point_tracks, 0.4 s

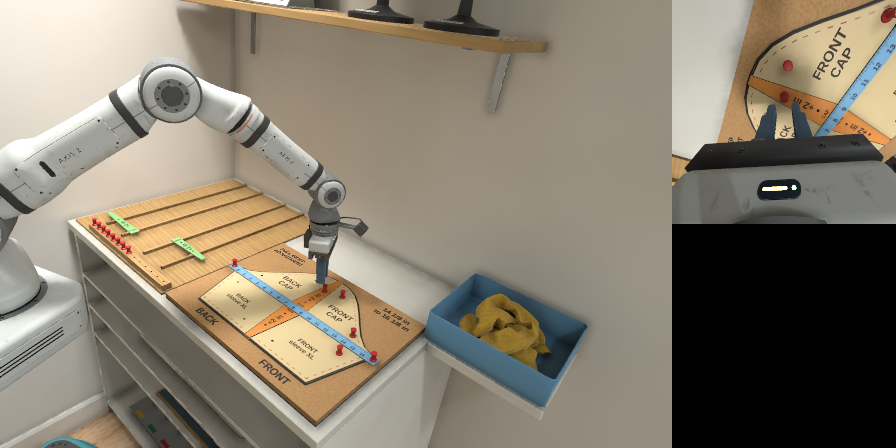R -34 124 1076, -6 89 44, -19 43 -88, 22. Base. Camera 665, 10 -89 -45
0: (323.3, 230.3, 1.022)
1: (323.0, 269.7, 1.094)
2: (319.2, 278.7, 1.057)
base: (0.000, 0.000, 0.000)

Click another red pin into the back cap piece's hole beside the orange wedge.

0: (280.3, 219.2, 1.028)
1: (282.6, 258.6, 1.102)
2: (277.0, 267.9, 1.062)
